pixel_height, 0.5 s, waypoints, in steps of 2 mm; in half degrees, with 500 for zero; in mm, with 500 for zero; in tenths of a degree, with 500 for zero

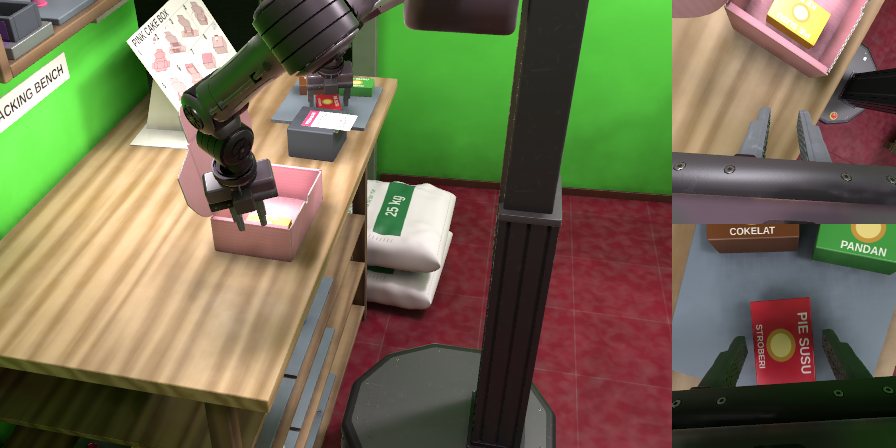R -35 842 1740, -4 91 40, 99 -1 12, 76. L -158 733 1063, 8 94 33, 97 -14 18, 27. Base. Camera 1710, -1 57 82, 100 2 0

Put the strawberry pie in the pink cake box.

R328102432500500501478 L251219489500500500500 B500500500
